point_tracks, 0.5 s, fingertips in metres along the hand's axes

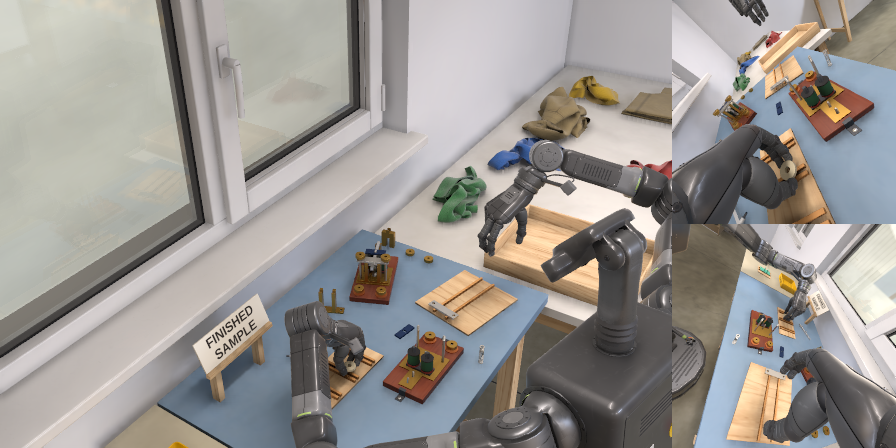R 389 46 1699, 3 84 54, -89 27 -36, 69, tips 15 5 125, 24 88 125, 6 89 125, -10 40 66, -22 39 59. L 28 305 1595, 5 82 57, -59 48 -65, 20, tips 15 -28 124, 23 -64 126, 7 -63 126, -10 -41 57, -21 -41 52. Base. Camera 1167, -4 -84 -54
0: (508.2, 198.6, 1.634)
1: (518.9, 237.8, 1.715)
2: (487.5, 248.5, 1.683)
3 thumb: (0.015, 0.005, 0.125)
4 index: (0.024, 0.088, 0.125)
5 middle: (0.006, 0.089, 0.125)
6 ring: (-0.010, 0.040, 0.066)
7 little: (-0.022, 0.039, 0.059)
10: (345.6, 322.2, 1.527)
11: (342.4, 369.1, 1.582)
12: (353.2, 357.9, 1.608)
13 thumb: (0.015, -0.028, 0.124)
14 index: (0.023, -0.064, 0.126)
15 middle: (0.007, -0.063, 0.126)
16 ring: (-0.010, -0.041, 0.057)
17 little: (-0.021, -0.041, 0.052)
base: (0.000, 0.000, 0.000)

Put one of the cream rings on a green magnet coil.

4 index: (0.023, 0.089, 0.125)
5 middle: (0.006, 0.088, 0.125)
7 little: (-0.021, 0.039, 0.059)
10: (383.6, 296.5, 1.505)
11: (380.8, 342.8, 1.565)
12: (388.6, 336.7, 1.579)
13 thumb: (0.016, -0.038, 0.122)
14 index: (0.023, -0.058, 0.124)
15 middle: (0.006, -0.058, 0.124)
16 ring: (-0.010, -0.042, 0.057)
17 little: (-0.022, -0.042, 0.050)
